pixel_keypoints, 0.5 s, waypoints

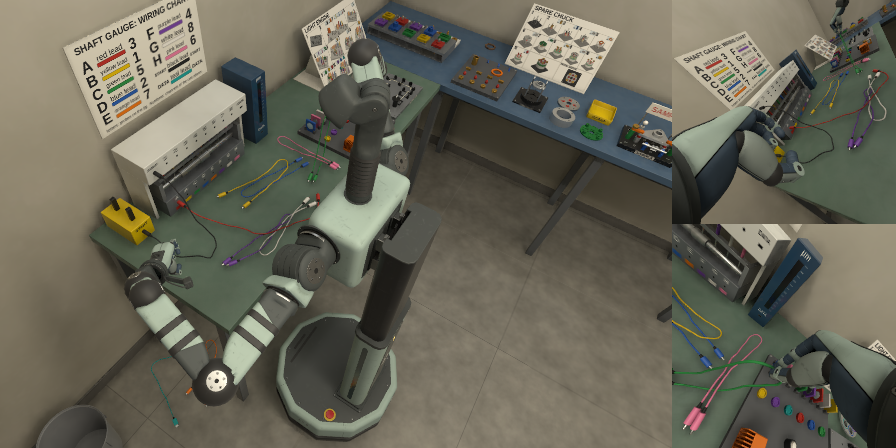R -28 -410 1627, -17 69 70, -78 -53 33, 0, tips 13 35 105, 13 47 106, 5 38 54, -9 36 48. L -411 94 1163, 10 28 96, 18 94 -29, 14, tips 14 -21 90, 14 -58 92, 5 -37 62, -8 -34 56. Base. Camera 2106, 8 -61 -79

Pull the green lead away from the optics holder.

R498231423497284426489278428t500509497i502487496m500500500r500500500 L322537500344559501343545499t500500500i500500500m500500500r500500500 B500500500
